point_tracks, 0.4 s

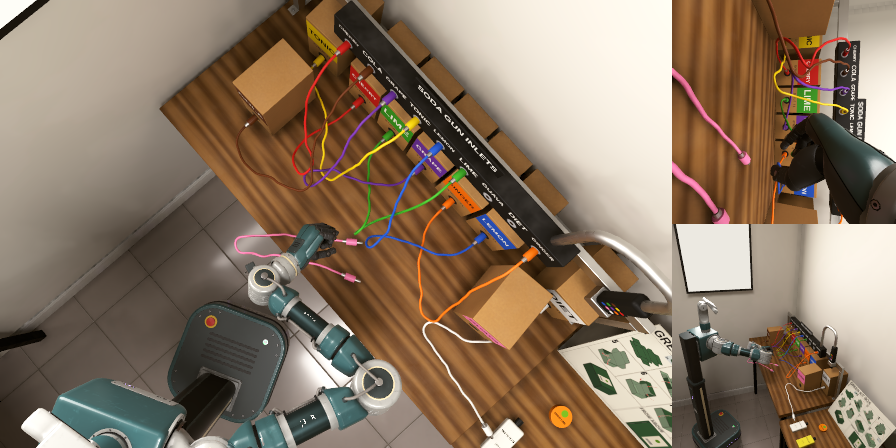R -8 44 1240, 75 7 66, 14 -99 -5, 15, tips 15 26 125, 15 69 125, 6 43 74, -10 41 66, -22 39 59. Base. Camera 1338, 1 -9 -100
0: (292.6, 238.2, 1.161)
1: (330.6, 247.8, 1.241)
2: (332.6, 233.7, 1.239)
3: (0.015, 0.026, 0.125)
4: (0.015, 0.069, 0.125)
5: (0.006, 0.043, 0.074)
6: (-0.010, 0.041, 0.066)
7: (-0.022, 0.039, 0.059)
base: (0.000, 0.000, 0.000)

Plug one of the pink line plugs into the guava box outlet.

0: (302.0, 238.5, 1.214)
1: (338.6, 246.4, 1.293)
2: (340.7, 233.0, 1.289)
3: (0.015, 0.026, 0.124)
5: (0.006, 0.044, 0.073)
6: (-0.010, 0.041, 0.065)
7: (-0.021, 0.040, 0.060)
